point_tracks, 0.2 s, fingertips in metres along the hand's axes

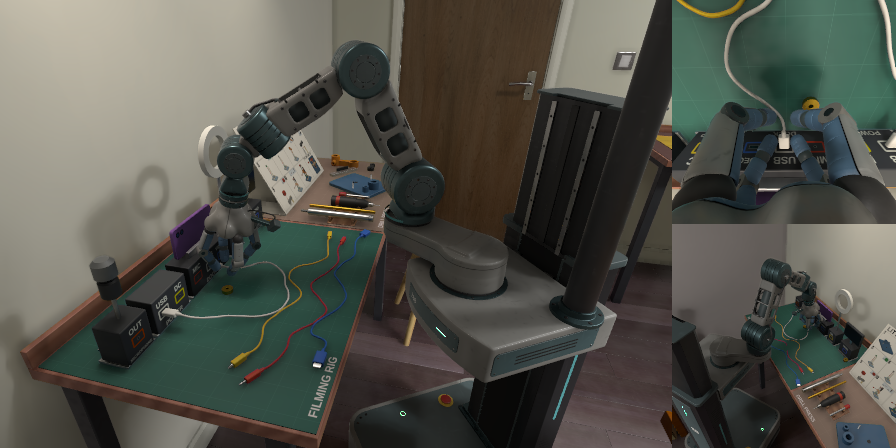R -246 88 936, -20 84 50, -86 10 -50, 34, tips 0 -27 158, 25 0 157, 0 26 157, -26 0 157. Base. Camera 1361, 0 -89 -46
0: (231.0, 216.6, 0.876)
1: (238.9, 259.7, 0.950)
2: (215.4, 263.1, 0.923)
3 thumb: (0.000, -0.027, 0.158)
4 index: (0.025, 0.000, 0.157)
5 middle: (0.000, 0.026, 0.157)
6 ring: (-0.026, 0.000, 0.157)
base: (0.000, 0.000, 0.000)

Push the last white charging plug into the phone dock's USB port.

0: (236.5, 209.2, 0.865)
1: (245.5, 253.6, 0.938)
2: (220.5, 257.3, 0.910)
3 thumb: (0.000, -0.028, 0.157)
4 index: (0.028, 0.000, 0.157)
5 middle: (0.000, 0.028, 0.157)
6 ring: (-0.027, 0.000, 0.157)
